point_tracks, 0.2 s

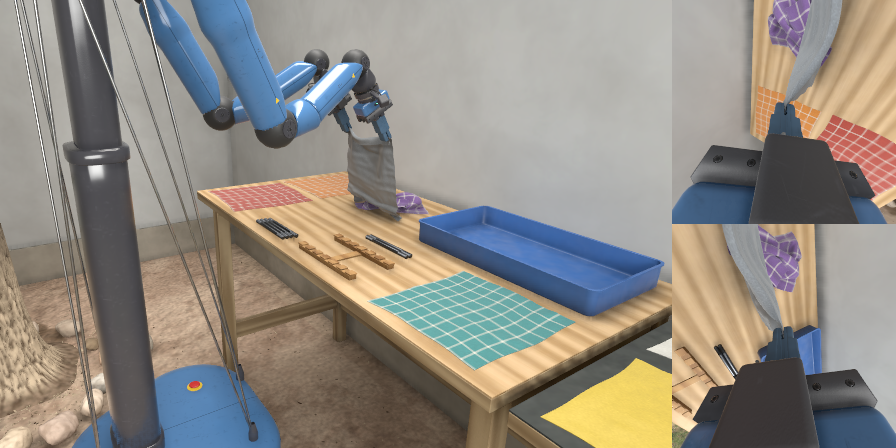R 140 -254 1413, 40 74 54, 74 -61 29, 2. L 32 -311 1571, 40 74 54, -74 61 -29, 2. Base. Camera 478, 1 -95 -32
0: (368.7, 97.8, 1.349)
1: (381.1, 136.8, 1.410)
2: (386.6, 132.5, 1.417)
10: (329.8, 92.5, 1.505)
11: (342.4, 127.6, 1.568)
12: (347.4, 123.8, 1.574)
base: (0.000, 0.000, 0.000)

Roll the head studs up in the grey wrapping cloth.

0: (363.8, 103.5, 1.345)
1: (375.0, 143.2, 1.404)
2: (381.5, 138.5, 1.412)
10: (325.3, 97.5, 1.501)
11: (337.4, 132.9, 1.563)
12: (342.1, 129.6, 1.569)
